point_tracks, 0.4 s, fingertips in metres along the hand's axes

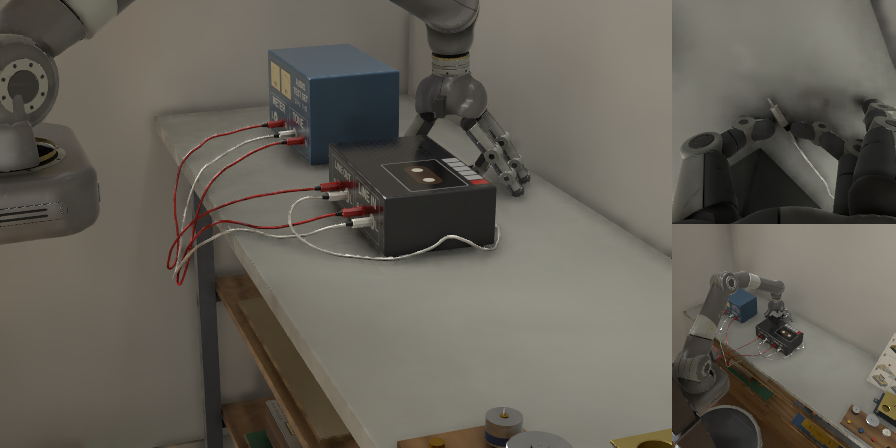R 187 -77 1801, 6 91 41, 93 11 -36, 18, tips 0 -23 157, 30 108 170, 0 19 160, -30 112 167. Base. Camera 571, -1 -94 -35
0: (450.2, 104.3, 1.751)
1: (439.7, 174.3, 1.808)
2: (462.7, 176.5, 1.794)
3 thumb: (0.000, -0.023, 0.157)
4 index: (0.030, 0.108, 0.170)
5 middle: (0.000, 0.019, 0.160)
6 ring: (-0.030, 0.112, 0.167)
base: (0.000, 0.000, 0.000)

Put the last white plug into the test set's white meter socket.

0: (452.0, 105.9, 1.750)
1: (439.7, 175.5, 1.807)
2: (463.9, 178.2, 1.793)
4 index: (0.030, 0.124, 0.157)
5 middle: (0.000, 0.020, 0.160)
6 ring: (-0.030, 0.127, 0.154)
